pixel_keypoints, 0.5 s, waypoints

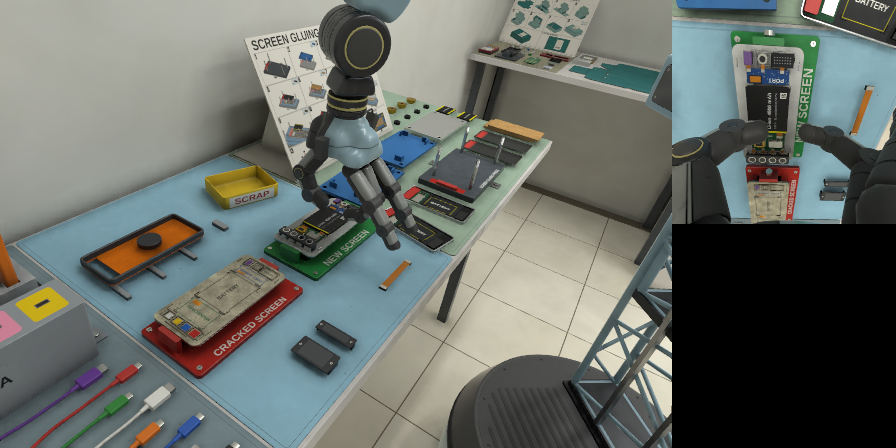R 0 -21 777, -9 83 55, 82 38 -43, 33, tips 0 -30 158, 30 124 157, 0 27 160, -30 125 157. Camera 1285, 10 -82 -56

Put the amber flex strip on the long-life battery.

R550437407529532410548545418t500506498i500498502m500485497r500498502
